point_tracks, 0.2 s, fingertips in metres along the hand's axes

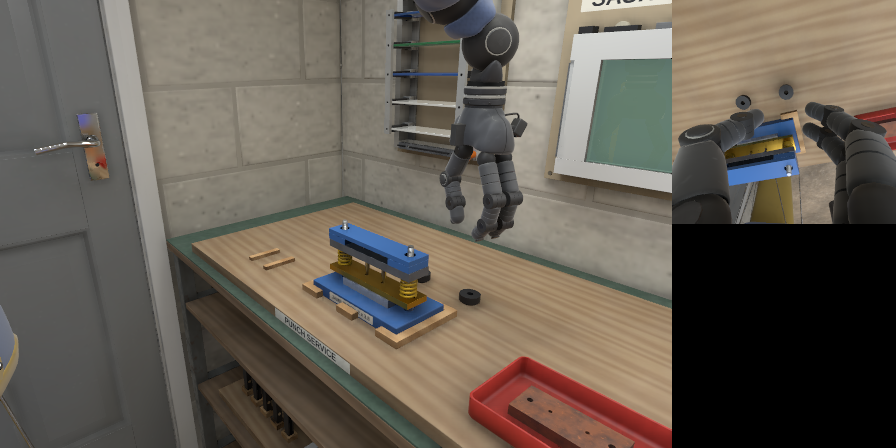R 219 -8 719, 1 94 33, 36 31 -88, 53, tips 0 -38 176, 15 37 178, -15 37 178. Camera 1170, -2 -94 -34
0: (478.6, 143.3, 0.679)
1: (457.4, 211.5, 0.751)
2: (485.8, 225.1, 0.687)
3 thumb: (0.000, -0.038, 0.176)
4 index: (0.015, 0.037, 0.178)
5 middle: (-0.015, 0.037, 0.178)

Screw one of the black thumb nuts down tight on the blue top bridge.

0: (480.4, 170.7, 0.692)
1: (456.1, 235.9, 0.761)
2: (491.9, 249.5, 0.704)
3 thumb: (0.000, -0.037, 0.176)
